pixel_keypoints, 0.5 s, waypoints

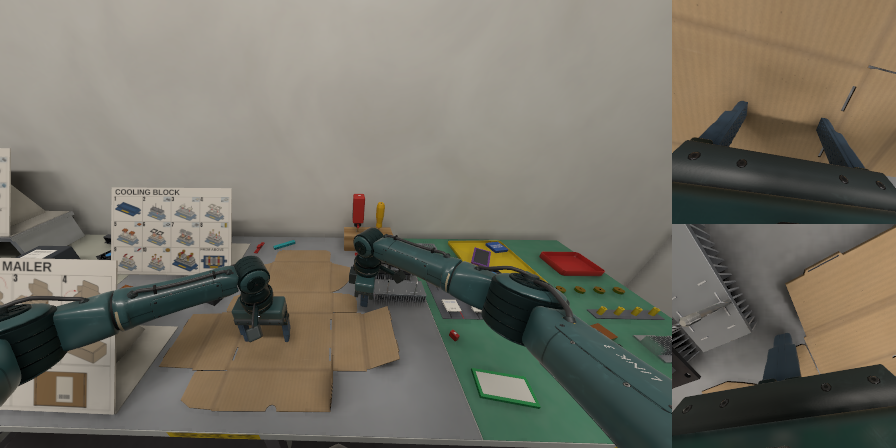R 82 226 652, 0 87 50, -23 49 -84, 0. L -175 283 569, 0 86 51, -100 0 1, 90. Base. Camera 545, 0 -87 -50

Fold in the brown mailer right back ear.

R527572512524614511524622512 L424624515412669513451670513
